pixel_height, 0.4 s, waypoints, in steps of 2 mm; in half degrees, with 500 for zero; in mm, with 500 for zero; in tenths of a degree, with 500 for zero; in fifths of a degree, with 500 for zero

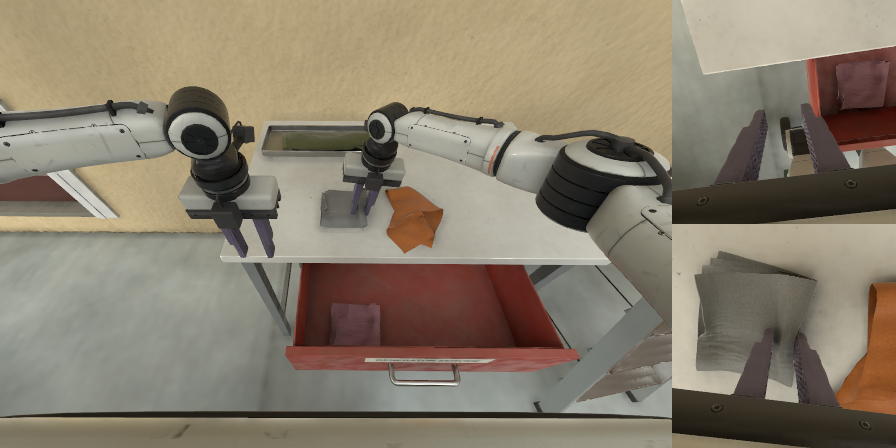R 63 513 453, -13 99 7, 99 13 0, 24. L -151 416 265, 0 100 0, 100 0 -1, 41. Base. Head 0 52. Camera 1328, 0 79 62, 100 0 0

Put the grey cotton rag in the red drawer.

R356209407500500502492 L256248456 B500500500 E500501
